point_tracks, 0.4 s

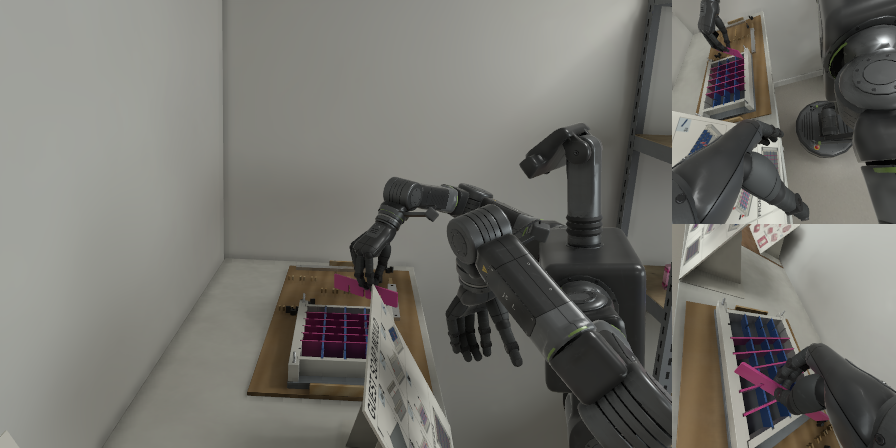R 81 136 1540, -5 97 24, -70 14 -70, 0, tips 15 40 124, 24 54 125, 6 54 125, -10 42 56, -22 42 50. L 253 203 1065, 31 95 -1, 21 -8 -97, 96, tips 15 12 123, 21 -106 124, 4 -106 125, -13 -107 122, -28 -104 102. Base. Camera 659, 4 -97 -25
0: (374.6, 232.1, 1.511)
1: (373.9, 282.6, 1.547)
2: (368.0, 284.4, 1.533)
3: (0.015, 0.040, 0.124)
4: (0.024, 0.054, 0.125)
5: (0.006, 0.054, 0.125)
6: (-0.010, 0.042, 0.056)
7: (-0.022, 0.042, 0.050)
10: (473.7, 280.2, 1.067)
11: (515.0, 357.7, 1.009)
12: (481.9, 349.8, 1.122)
13: (0.015, 0.012, 0.123)
14: (0.021, -0.106, 0.124)
15: (0.004, -0.106, 0.125)
16: (-0.013, -0.107, 0.122)
17: (-0.028, -0.104, 0.102)
base: (0.000, 0.000, 0.000)

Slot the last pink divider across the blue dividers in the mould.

0: (368.7, 241.5, 1.439)
1: (367.0, 294.2, 1.476)
2: (363.1, 296.8, 1.458)
3: (0.016, 0.051, 0.121)
4: (0.023, 0.048, 0.123)
5: (0.005, 0.049, 0.123)
6: (-0.010, 0.041, 0.057)
7: (-0.021, 0.041, 0.051)
10: (473.6, 280.3, 1.066)
11: (514.9, 357.8, 1.009)
12: (481.8, 349.9, 1.122)
